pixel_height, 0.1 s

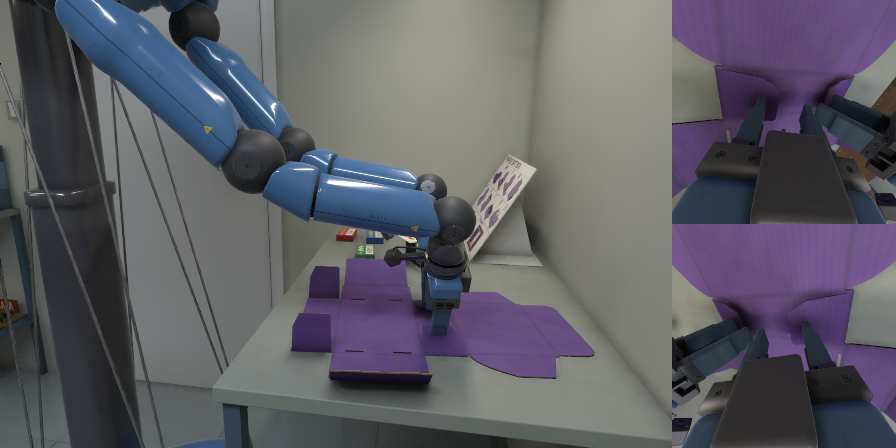R 185 372 787, 3 92 40, -5 40 -92, 50. L 192 371 874, -2 92 -40, -7 -40 -91, 50. Base. Camera 412, 0 24 97, 100 0 0

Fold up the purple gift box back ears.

R438299079498487496540 L428276081499509492490 B500500500
